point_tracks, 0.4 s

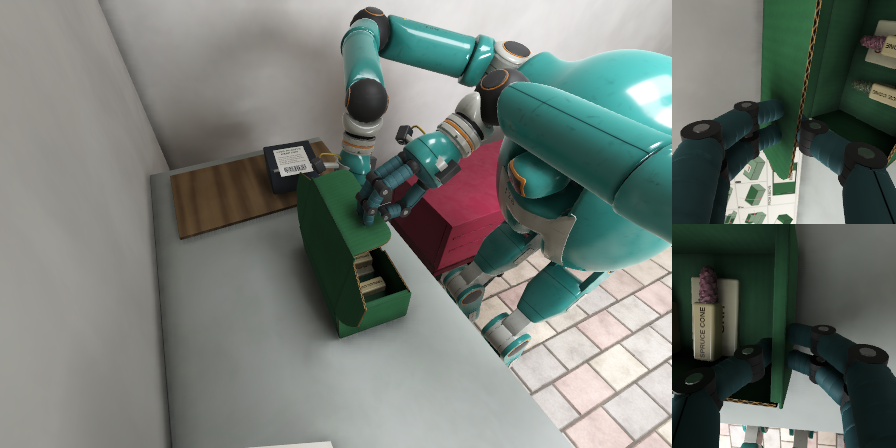R 13 -12 682, -17 85 51, -42 -53 74, 4, tips 0 -12 144, 12 9 146, -12 8 145. L 52 -15 489, -72 66 20, 56 39 73, 0, tips 0 9 146, 12 -8 146, -12 -8 147. Base. Camera 530, 0 -72 -70
0: (352.7, 162.7, 0.621)
1: (343.9, 220.1, 0.673)
2: (339.0, 214.2, 0.691)
3: (0.000, -0.012, 0.144)
4: (0.012, 0.009, 0.146)
5: (-0.012, 0.008, 0.145)
10: (433.4, 156.5, 0.465)
11: (373.3, 215.9, 0.496)
12: (366.7, 210.2, 0.481)
13: (0.000, 0.009, 0.146)
14: (0.012, -0.008, 0.146)
15: (-0.012, -0.008, 0.147)
base: (0.000, 0.000, 0.000)

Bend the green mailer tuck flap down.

0: (352.6, 162.8, 0.622)
1: (343.8, 219.7, 0.675)
2: (339.6, 214.7, 0.690)
3: (0.000, 0.015, 0.128)
4: (0.012, -0.014, 0.134)
5: (-0.012, -0.011, 0.135)
10: (430.9, 168.3, 0.479)
11: (373.4, 226.1, 0.512)
12: (365.8, 220.0, 0.494)
13: (0.000, 0.011, 0.145)
14: (0.012, -0.011, 0.145)
15: (-0.012, -0.012, 0.147)
